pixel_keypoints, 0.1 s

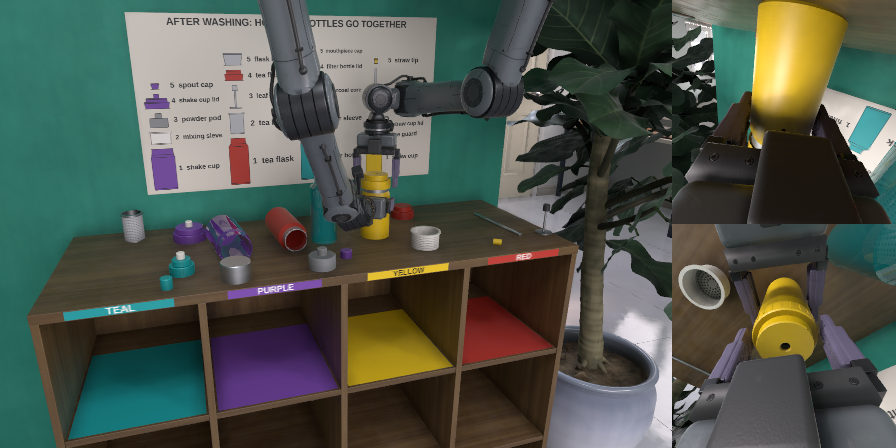R 104 -111 1292, 0 95 31, -97 -7 23, 87. L 102 -58 1308, 30 -17 94, -95 -9 29, 75. Base. Camera 1354, 0 -95 -32

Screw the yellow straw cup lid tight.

R539365501551435507526434494 L526475500522463499554468501 B500500500
